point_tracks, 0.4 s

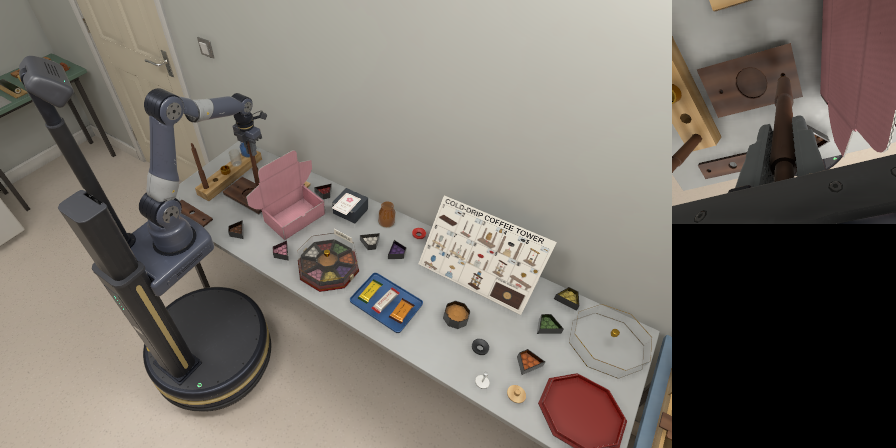R -349 -299 1893, 4 68 73, 82 39 -42, 19. Base. Camera 1476, -4 -68 -73
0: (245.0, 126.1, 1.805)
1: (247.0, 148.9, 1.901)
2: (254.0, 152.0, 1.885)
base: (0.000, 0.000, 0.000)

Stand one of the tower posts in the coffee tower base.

0: (246.7, 133.6, 1.831)
1: (250.2, 156.4, 1.923)
2: (253.9, 158.1, 1.914)
